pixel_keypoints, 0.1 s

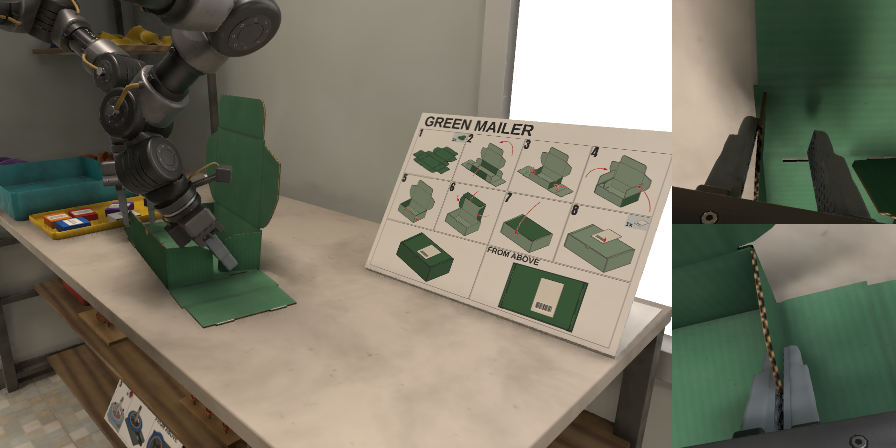R -184 63 901, 46 72 51, 52 25 -82, 2. L -407 -12 1093, 7 98 19, 95 -13 28, 39. Base. Camera 354, 0 -96 -29

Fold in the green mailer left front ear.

R351483503390556505396564500 L308402504330486499304490508 B500500500
